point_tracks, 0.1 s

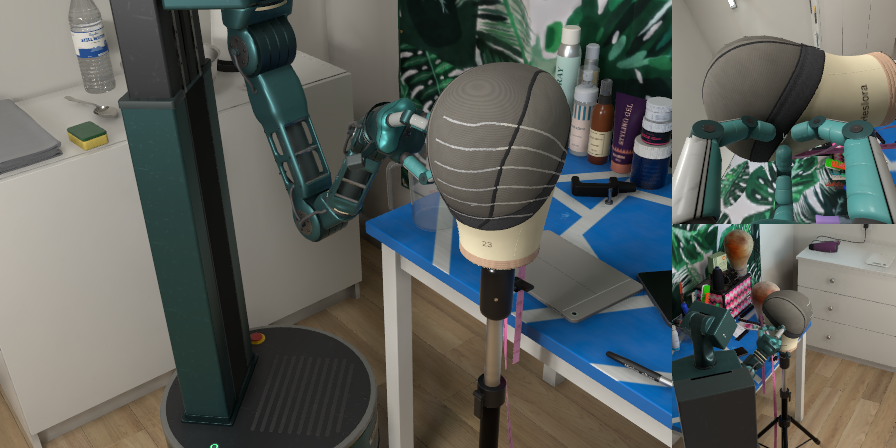R 169 -115 1126, 65 24 -72, 62 38 69, 21, tips 0 -19 136, 16 9 136, -16 9 136. Camera 833, -6 -86 -51
0: (394.5, 128.8, 1.213)
1: (446.4, 135.7, 1.112)
2: (461.2, 148.7, 1.140)
3: (0.000, -0.019, 0.136)
4: (0.016, 0.009, 0.136)
5: (-0.016, 0.009, 0.136)

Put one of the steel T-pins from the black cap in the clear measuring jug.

0: (395.5, 129.0, 1.211)
1: (447.4, 135.8, 1.110)
2: (462.3, 149.0, 1.138)
3: (0.000, -0.019, 0.137)
4: (0.016, 0.010, 0.136)
5: (-0.017, 0.009, 0.136)
